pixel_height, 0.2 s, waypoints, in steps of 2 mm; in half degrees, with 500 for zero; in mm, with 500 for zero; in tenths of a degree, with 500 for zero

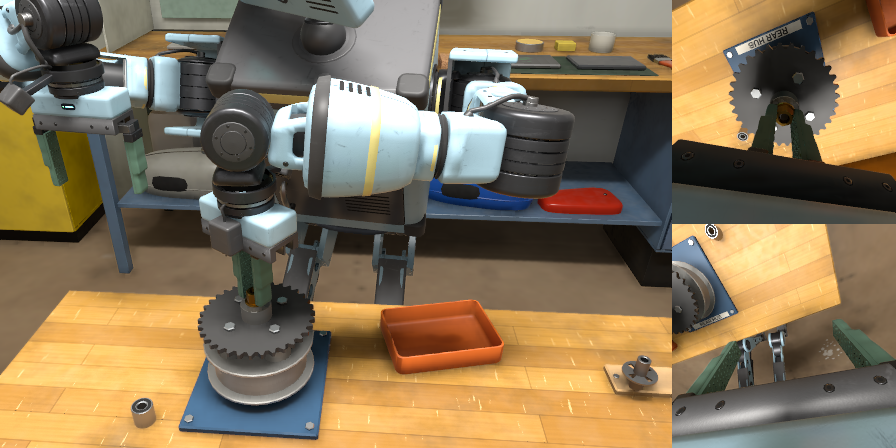R -317 320 685, 1 100 -1, -98 1 22, 110. L -102 414 564, 0 100 1, 79 1 -61, 18. Base. Camera 1344, 0 49 87, 100 0 0

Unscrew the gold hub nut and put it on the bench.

R098178512 L254289465499497500482 B500500500
